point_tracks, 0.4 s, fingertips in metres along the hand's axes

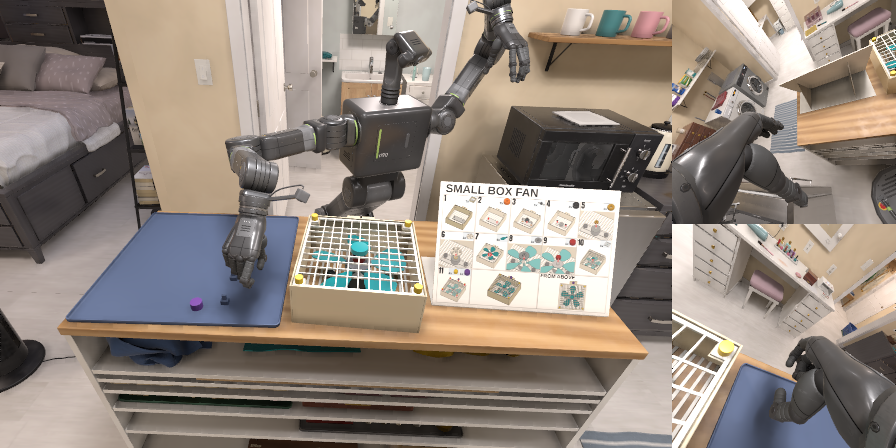R -175 117 780, -3 84 55, -20 53 -82, 21, tips 17 22 106, 17 72 107, 7 44 74, -10 40 66, -22 39 60. L 499 -455 1089, -3 84 55, -39 -51 76, 96, tips 15 12 123, 21 -106 124, 4 -106 125, -13 -107 122, -28 -104 102. Base. Camera 640, 3 -84 -55
0: (248.7, 231.3, 0.715)
1: (258.1, 270.6, 0.797)
2: (250.8, 283.0, 0.763)
3 thumb: (0.017, 0.022, 0.106)
4 index: (0.017, 0.072, 0.107)
5 middle: (0.007, 0.044, 0.074)
6 ring: (-0.010, 0.040, 0.066)
7 little: (-0.022, 0.039, 0.060)
10: (511.0, 28.4, 1.023)
11: (485.6, 69.6, 1.133)
12: (514.0, 77.0, 1.044)
13 thumb: (0.015, 0.012, 0.123)
14 index: (0.021, -0.106, 0.124)
15 middle: (0.004, -0.106, 0.125)
16 ring: (-0.013, -0.107, 0.122)
17 little: (-0.028, -0.104, 0.102)
base: (0.000, 0.000, 0.000)

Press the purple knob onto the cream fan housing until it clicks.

0: (196.8, 240.7, 0.738)
1: (212.2, 278.1, 0.821)
2: (201.2, 290.0, 0.788)
3 thumb: (0.017, 0.021, 0.107)
7 little: (-0.021, 0.039, 0.060)
10: (510.9, 28.4, 1.023)
11: (485.6, 69.6, 1.133)
12: (513.9, 77.0, 1.044)
